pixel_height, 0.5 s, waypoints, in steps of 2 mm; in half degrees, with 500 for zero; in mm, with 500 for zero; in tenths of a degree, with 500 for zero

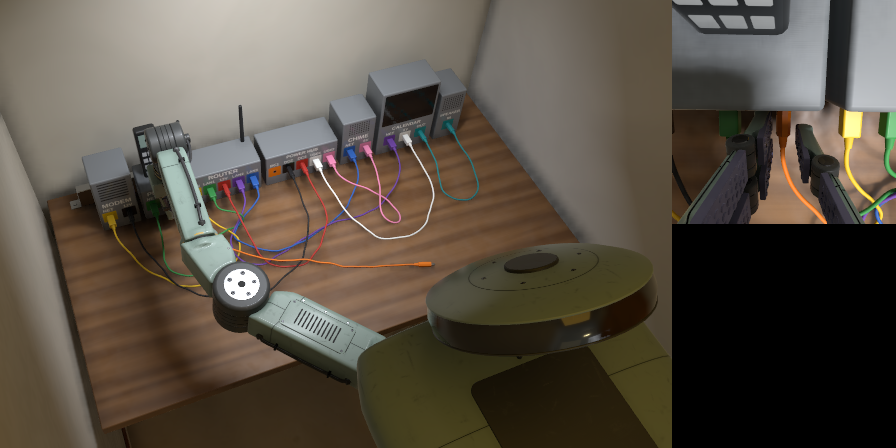R -283 1263 1008, -7 98 17, 92 0 40, 19. Base. Camera 2123, 4 79 61, 100 -6 0

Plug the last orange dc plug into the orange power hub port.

R179202440499506500500 B500500500
